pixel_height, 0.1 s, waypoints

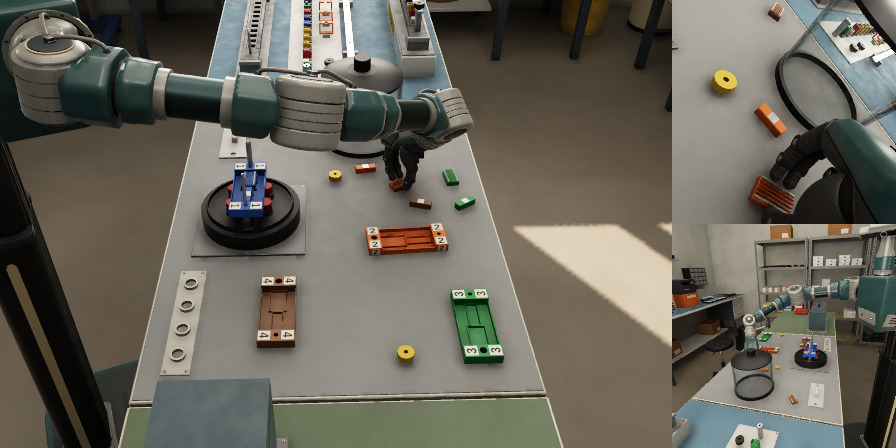R 124 813 1098, 0 100 0, -46 0 89, 24, tips 15 28 125, 24 66 125, 6 66 125, -10 40 66, -21 39 60. Base. Camera 832, 0 65 76, 100 0 0

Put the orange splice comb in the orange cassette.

R400180014500500501483t500505500i500495500m500495500r500499500l500500499 B500500500
